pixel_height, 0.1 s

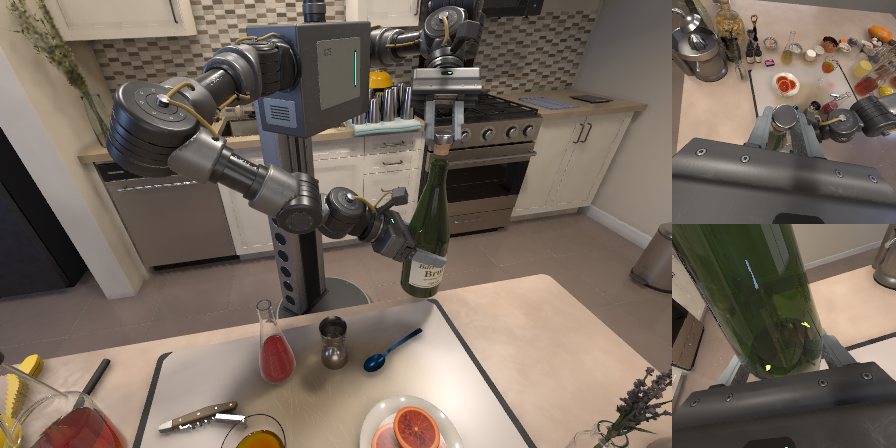R 178 387 497, 88 47 9, 10 0 -100, 81. L 173 163 507, -13 65 -75, -98 0 18, 31. Camera 535, -2 55 84, 100 3 0

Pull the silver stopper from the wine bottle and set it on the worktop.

R429245152500500500490 L441127378500500500490
